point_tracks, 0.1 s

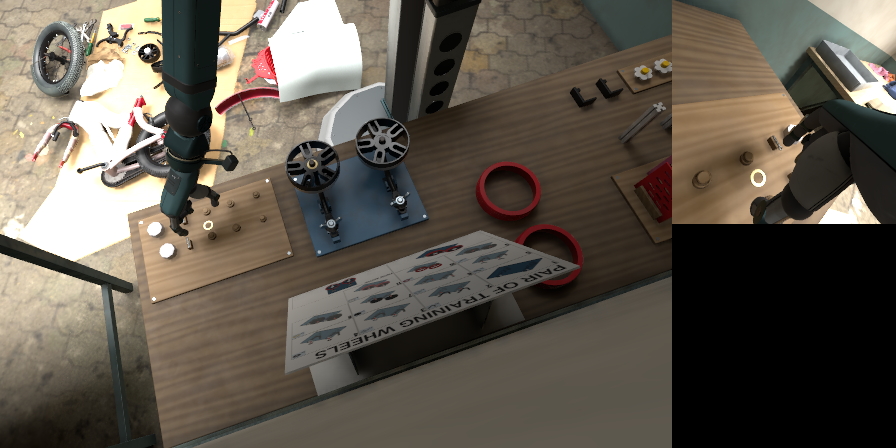R -284 -15 848, 14 40 91, -67 71 -20, 47, tips 15 5 122, 15 90 125, 6 44 75. Base. Camera 825, -7 -34 -94
0: (168.6, 188.7, 0.739)
1: (210.0, 204.6, 0.855)
2: (186.1, 227.4, 0.842)
3: (0.015, 0.005, 0.122)
4: (0.015, 0.090, 0.125)
5: (0.006, 0.044, 0.075)
base: (0.000, 0.000, 0.000)

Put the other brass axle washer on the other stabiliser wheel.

0: (171.0, 191.1, 0.748)
1: (208.9, 208.8, 0.862)
2: (190.7, 226.3, 0.852)
3: (0.016, 0.016, 0.107)
4: (0.016, 0.078, 0.107)
